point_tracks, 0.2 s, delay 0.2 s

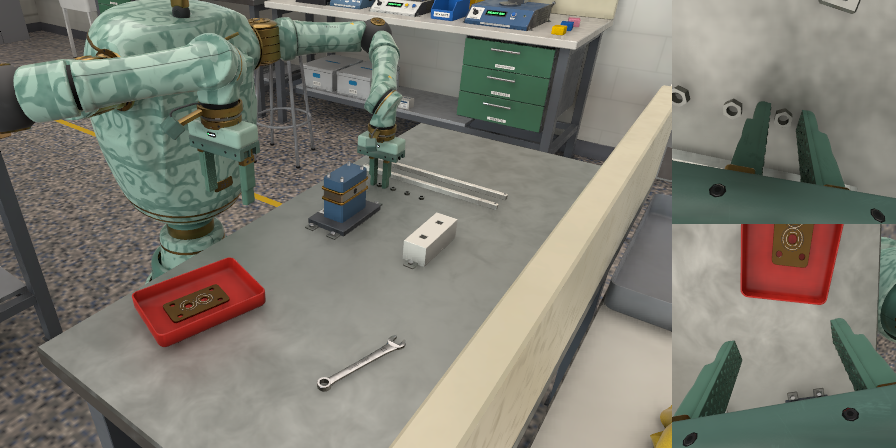R -179 -57 908, 0 86 51, -83 -29 48, 74. L 111 -108 1379, 0 86 51, -83 -29 48, 23. Base. Camera 629, 0 -86 -51
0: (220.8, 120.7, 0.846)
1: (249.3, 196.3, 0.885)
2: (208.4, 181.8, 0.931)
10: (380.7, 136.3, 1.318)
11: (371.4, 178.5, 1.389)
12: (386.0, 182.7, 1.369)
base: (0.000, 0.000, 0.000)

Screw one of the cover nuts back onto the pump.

0: (220.7, 120.6, 0.846)
1: (249.3, 196.3, 0.885)
2: (208.3, 181.7, 0.931)
10: (381.0, 131.8, 1.312)
11: (375.3, 175.6, 1.377)
12: (382.5, 177.3, 1.369)
